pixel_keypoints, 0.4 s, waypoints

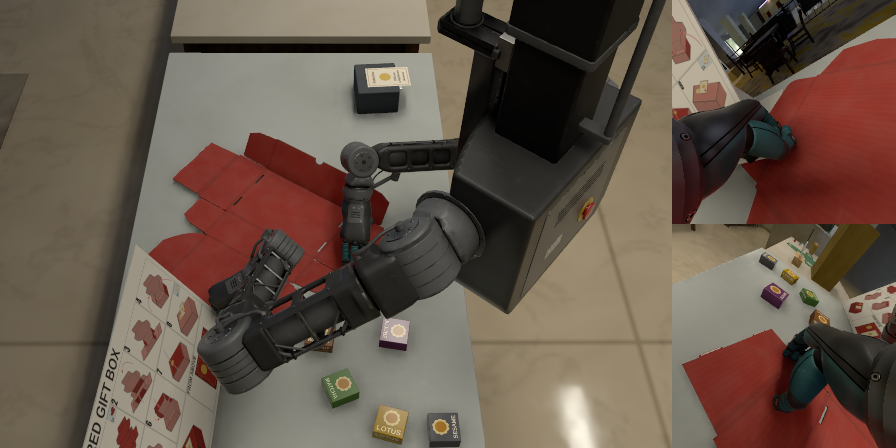R 58 67 1765, 4 64 77, -13 76 -63, 66, tips 9 12 123, 20 92 125, 3 93 123, -12 92 122. L -235 194 1674, -11 67 73, 94 -16 29, 0, tips 35 -65 102, 21 -42 63, 5 -39 62, -10 -37 57. Base. Camera 1416, 1 -64 -77

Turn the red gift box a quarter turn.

R526501512530527512525575510t507492501i501497500m501497502r500499500 L381592495386640496377643496t500500500i500500500m501498503r499496508 B500500500
